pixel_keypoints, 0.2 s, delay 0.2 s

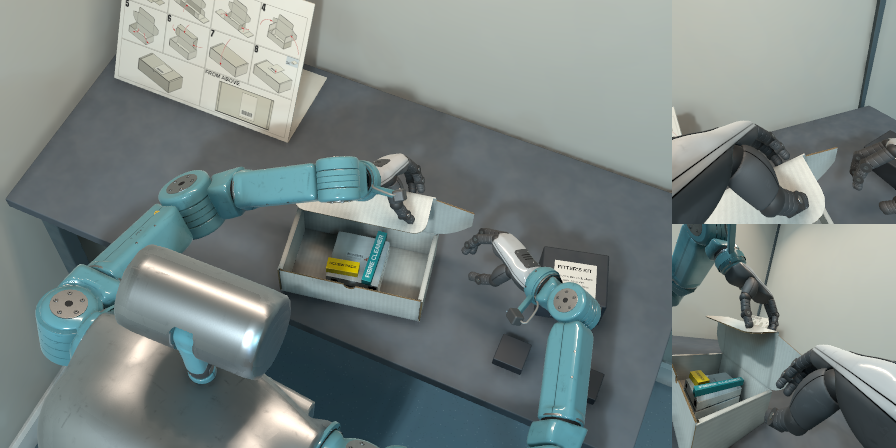R 240 68 1733, -58 18 79, -14 -98 12, 30, tips 15 24 125, 21 69 125, 4 69 125. L 132 -38 1699, 46 59 67, -26 80 -53, 50, tips 16 -14 125, 21 -78 125, 4 -79 125. Base. Camera 2454, -1 -52 -85

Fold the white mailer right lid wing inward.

R696544499640565495642527497t500500500i500500500m500500500 L520384466544469473553440463t499485500i500514500m500515500 B500500500
